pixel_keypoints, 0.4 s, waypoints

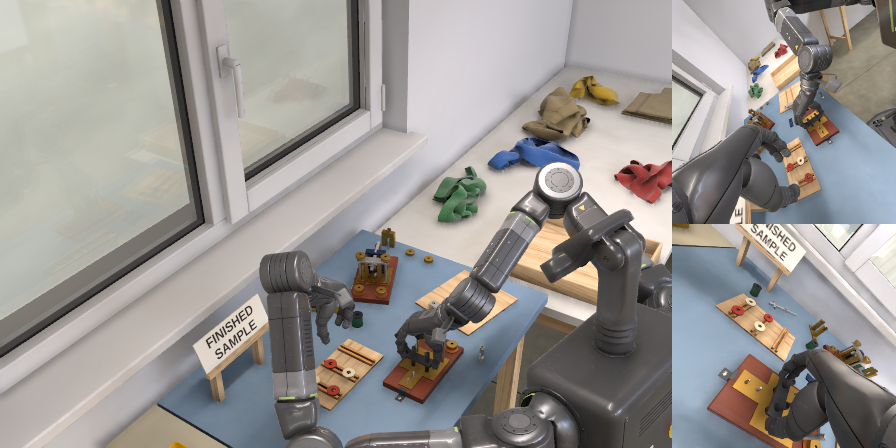R 181 289 1597, 4 83 55, -82 -29 49, 55, tips 15 9 125, 23 80 125, 7 79 125, -10 42 56, -22 42 51. L -4 198 1386, 4 84 54, -55 47 -69, 39, tips 15 -20 125, 24 -74 125, 7 -74 126, -10 -40 66, -22 -39 59. Base. Camera 1167, -4 -84 -54

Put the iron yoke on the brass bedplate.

R583643506594712508570697503t501514499i499493499m500492498r500500500l500500500 L494579500487670499506640501t500500500i500500500r500500499l500500500
